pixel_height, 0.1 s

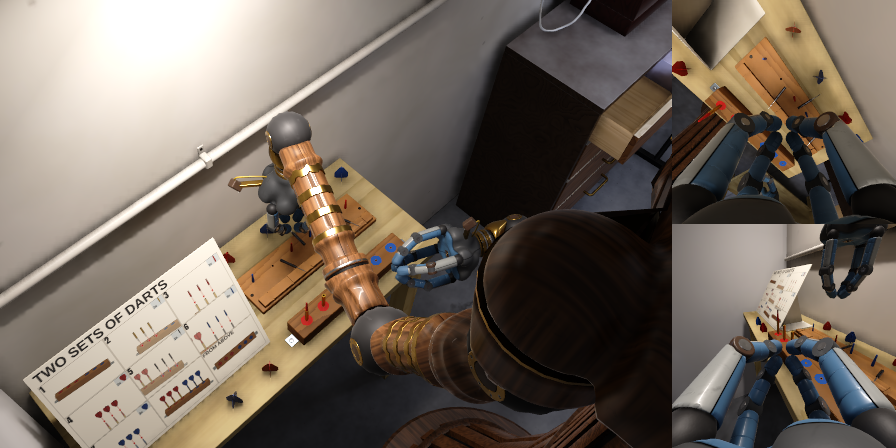R 188 1321 741, -94 2 -34, -23 71 67, 15, tips 0 -17 179, 17 0 179, 0 17 179, -17 0 179. L -54 1249 812, 0 100 -2, -79 1 61, 15, tips 0 17 179, 17 -1 179, 0 -17 179, -17 0 179. Base. Camera 1431, 3 84 54, 100 -3 0

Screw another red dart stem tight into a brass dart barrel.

R401267110500500500501i500500500m500500500r500500500 L290227129502516500501t500500500i500500500m500500500r500500500 B500500500
